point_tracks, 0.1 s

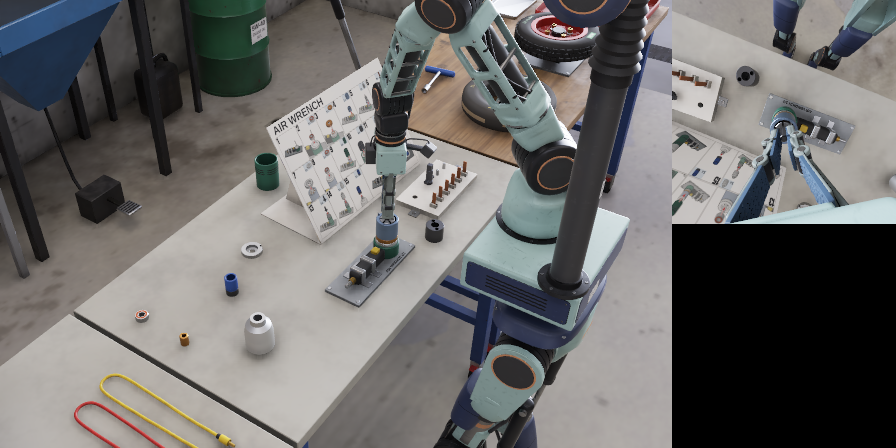R 113 -36 1745, 1 76 64, 3 64 -76, 11. Base. Camera 2029, -1 -78 -63
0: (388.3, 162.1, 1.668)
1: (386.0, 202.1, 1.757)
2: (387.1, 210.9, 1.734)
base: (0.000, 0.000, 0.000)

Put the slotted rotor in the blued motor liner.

0: (388.4, 162.5, 1.669)
1: (385.8, 200.7, 1.763)
2: (387.3, 213.1, 1.729)
